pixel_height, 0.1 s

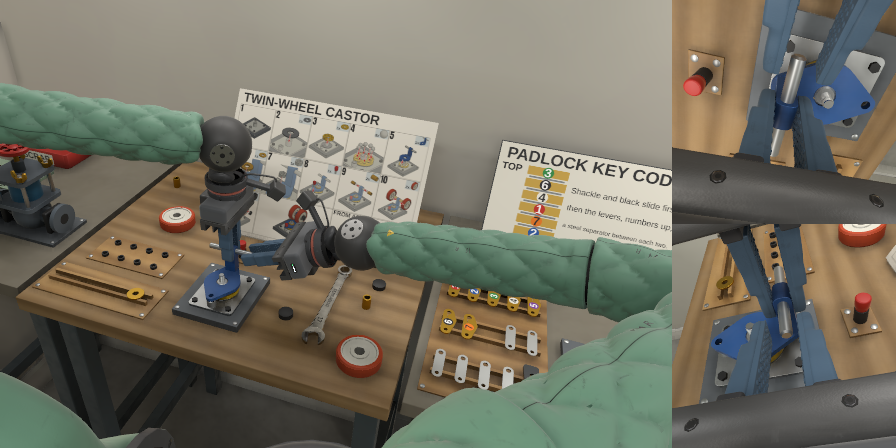R -113 580 755, -88 38 28, 30 0 95, 22. L -155 584 769, 0 100 -1, -30 -1 -95, 16. Base. Camera 665, 3 56 83, 100 -6 0

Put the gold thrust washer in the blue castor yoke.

R251253085500500500500 L230249082500500500493 B500500500
